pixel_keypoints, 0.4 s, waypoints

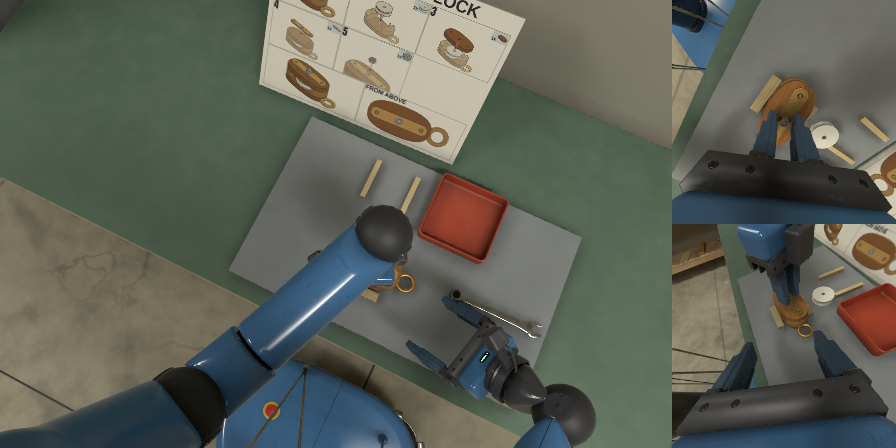R 154 163 817, -61 -36 71, 66 -73 19, 80. L 60 70 880, -1 25 97, -2 -97 25, 22. Base. Camera 950, 1 -25 -97

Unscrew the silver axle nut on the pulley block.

L540538501542547499525572502 B500500500
